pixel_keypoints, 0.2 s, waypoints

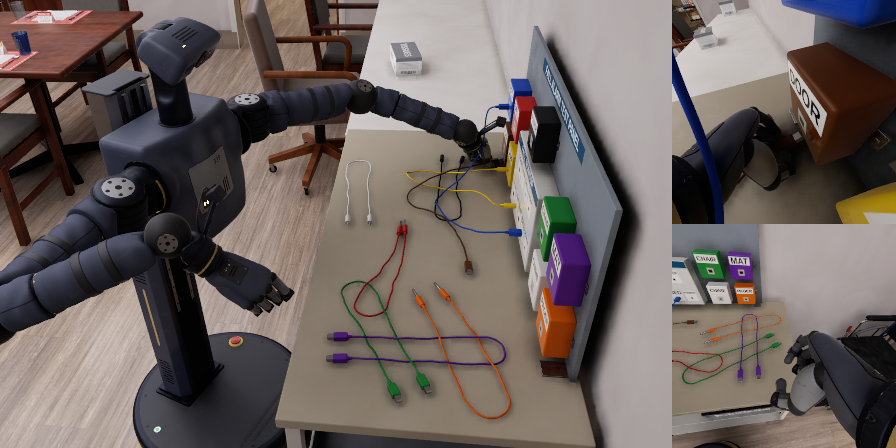R -113 124 1087, 30 46 84, 85 28 -45, 14, tips 18 26 107, 18 67 108, 6 43 75, -10 40 67, -21 39 59. L 482 -180 1884, 50 73 46, -9 57 -82, 3, tips 19 -34 105, 18 -60 107, 7 -43 71, -10 -40 63, -21 -39 57. Base. Camera 941, -4 -82 -57

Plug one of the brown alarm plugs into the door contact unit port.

R408562500427596501445608499t500500500i499501500m500500501r500500500l501500500 L638365500654413502653409498t503473482i507527479m500500495r500500495l500500496 B500500500
